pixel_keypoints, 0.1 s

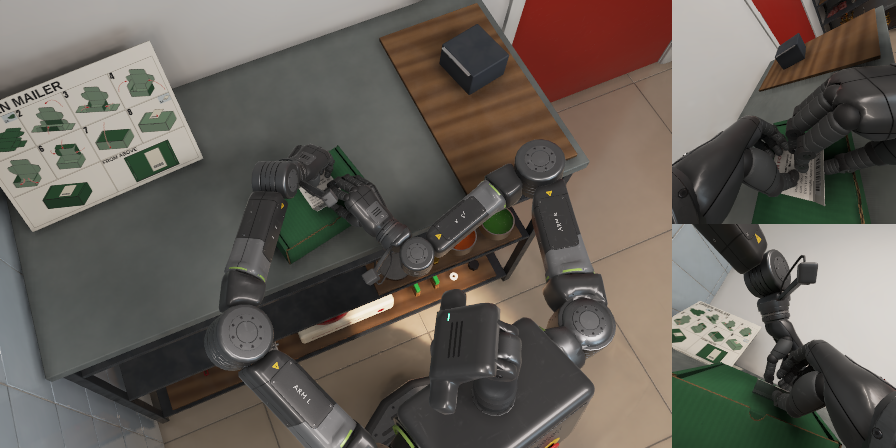R -10 -53 1361, -65 -23 73, -32 -79 -53, 19, tips 14 29 124, 21 62 125, 4 62 125, -13 62 122, -27 65 109. L -34 -93 1401, 8 36 93, -46 84 -29, 31, tips 17 -23 124, 21 -69 125, 4 -69 126, -12 -70 121, -28 -72 109. Base. Camera 2191, -4 -41 -91

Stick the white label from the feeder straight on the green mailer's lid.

R536485496499475495494457497t502502500i500500500m500500500r500500500l500500500 L477399502477453501490420503t501502500i500500500m500500500r500499500l500500500 B500500500
